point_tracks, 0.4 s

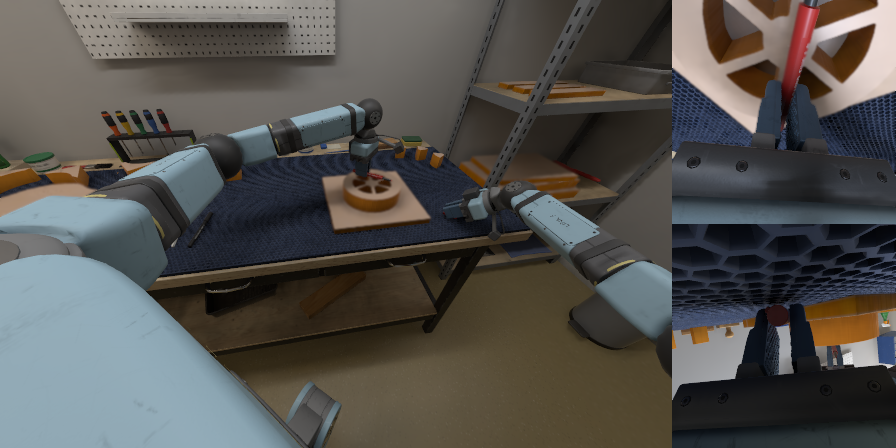R 361 -43 706, -60 17 78, -61 53 -59, 14. L 87 -174 731, -1 74 67, -50 58 -64, 9. Camera 462, 0 -75 -66
0: (493.3, 200.0, 0.613)
1: (451.1, 206.9, 0.716)
2: (447.7, 212.2, 0.696)
10: (365.4, 132.7, 0.651)
11: (359.7, 171.8, 0.722)
12: (363.5, 168.0, 0.741)

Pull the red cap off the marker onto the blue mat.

0: (492.8, 200.9, 0.615)
1: (451.4, 206.6, 0.722)
2: (446.6, 214.0, 0.694)
10: (363.2, 139.3, 0.668)
11: (358.3, 176.2, 0.743)
12: (361.0, 173.6, 0.756)
